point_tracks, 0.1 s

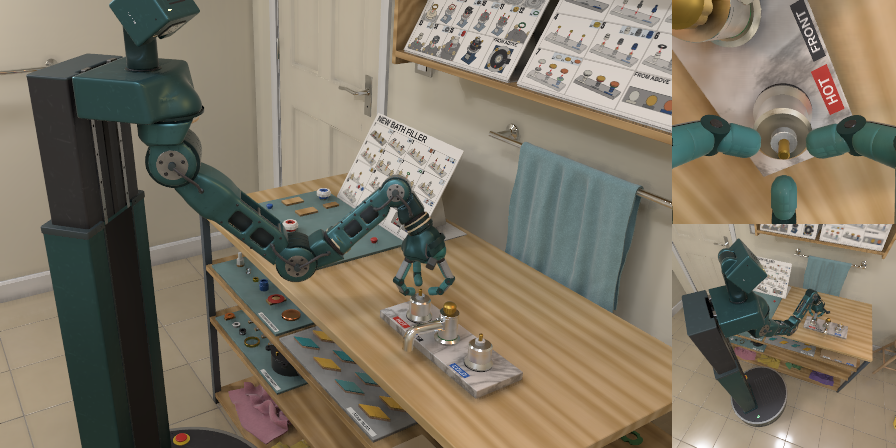R 190 153 1591, -1 91 42, -90 -20 40, 35, tips 0 -26 137, 22 13 137, -22 13 136. Base. Camera 899, 1 -91 -42
0: (422.8, 243.1, 1.540)
1: (430.9, 293.6, 1.580)
2: (407.9, 287.9, 1.602)
3: (0.000, -0.026, 0.137)
4: (0.022, 0.013, 0.137)
5: (-0.022, 0.013, 0.136)
base: (0.000, 0.000, 0.000)

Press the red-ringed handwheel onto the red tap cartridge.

0: (420.8, 224.3, 1.533)
1: (431.8, 276.1, 1.571)
2: (403.0, 269.5, 1.597)
3: (0.000, -0.032, 0.137)
4: (0.028, 0.016, 0.138)
5: (-0.028, 0.016, 0.137)
